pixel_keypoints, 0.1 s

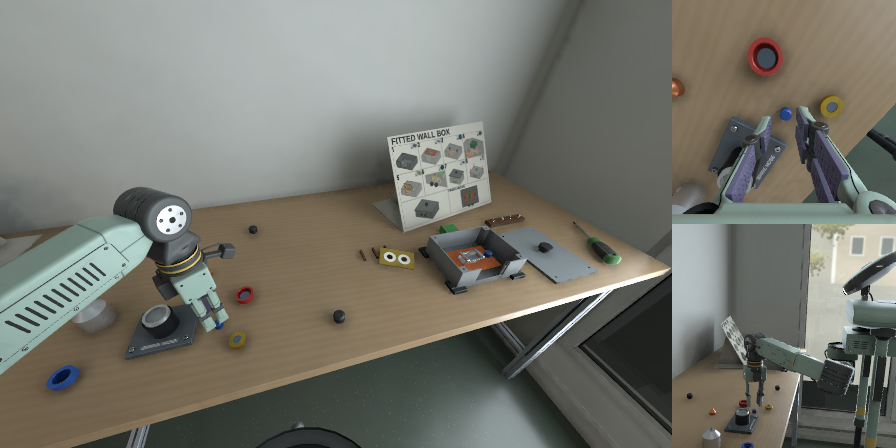R -258 181 486, 0 79 61, 70 44 -57, 31. Base. Head -16 37. Camera 491, 0 -79 -61

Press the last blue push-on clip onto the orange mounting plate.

R359580527374623525384650520 B500500500 E500500
